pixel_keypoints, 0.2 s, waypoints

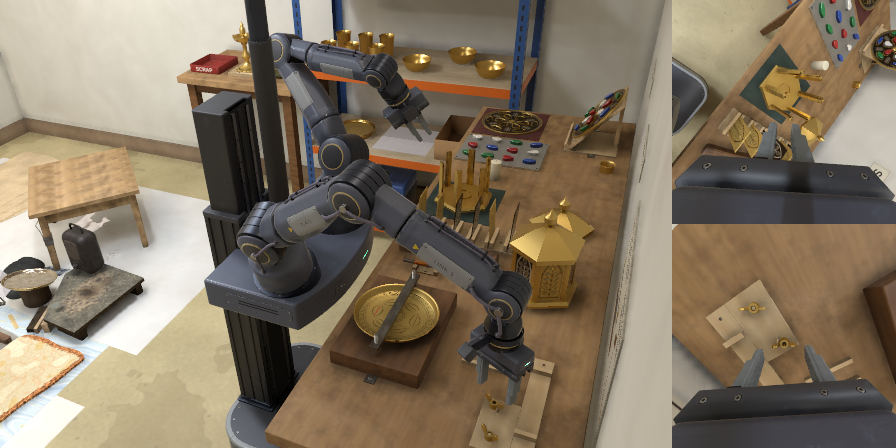R 305 310 1163, 6 84 55, -62 -40 68, 57. L 237 -247 1671, 55 62 55, 80 -58 -15, 19. Base. Camera 971, -6 -84 -54

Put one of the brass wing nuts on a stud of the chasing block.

R663680506 L564316500 B500500500
